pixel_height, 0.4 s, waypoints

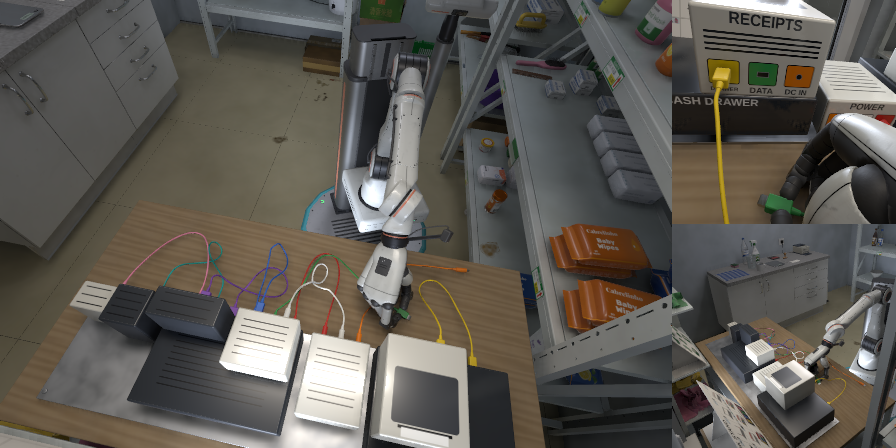R 207 812 287, 35 90 -25, -59 1 -81, 1, tips 25 49 154, 26 82 156, 9 61 93, -14 58 83, -30 58 75. Base. Camera 810, 5 82 57, 100 -5 0

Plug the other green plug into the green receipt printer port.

R401308034501512500499t501515494i502486494m500502495r499503496l500501497
